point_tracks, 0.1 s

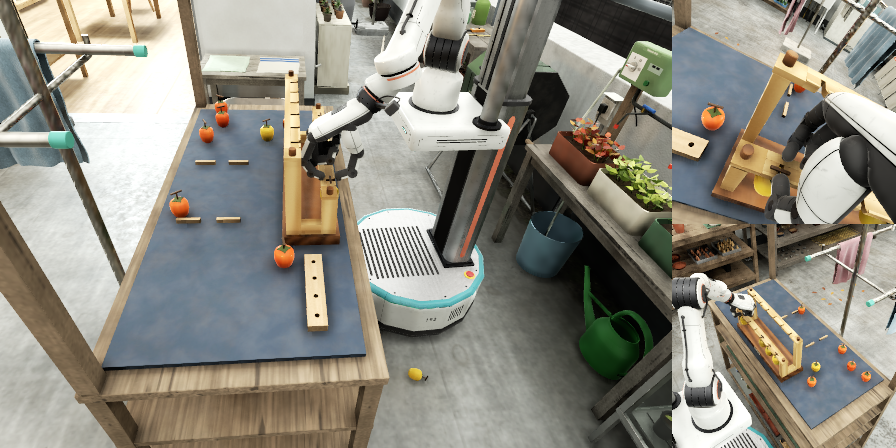R -15 -106 946, -4 85 53, -100 -5 1, 9, tips 25 45 155, 25 88 157, 9 62 97, -14 58 87, -31 57 79. Base. Camera 1484, 6 -76 -64
0: (330.5, 130.0, 0.883)
1: (334.9, 179.0, 0.946)
2: (322.8, 178.4, 0.947)
3: (0.025, 0.045, 0.155)
4: (0.025, 0.088, 0.157)
5: (0.009, 0.062, 0.097)
6: (-0.014, 0.058, 0.087)
7: (-0.031, 0.057, 0.079)
base: (0.000, 0.000, 0.000)

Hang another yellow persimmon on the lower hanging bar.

0: (330.5, 129.9, 0.883)
1: (335.1, 179.0, 0.946)
2: (322.6, 178.4, 0.947)
3: (0.025, 0.044, 0.155)
4: (0.025, 0.089, 0.157)
5: (0.008, 0.062, 0.104)
6: (-0.014, 0.058, 0.091)
7: (-0.031, 0.058, 0.081)
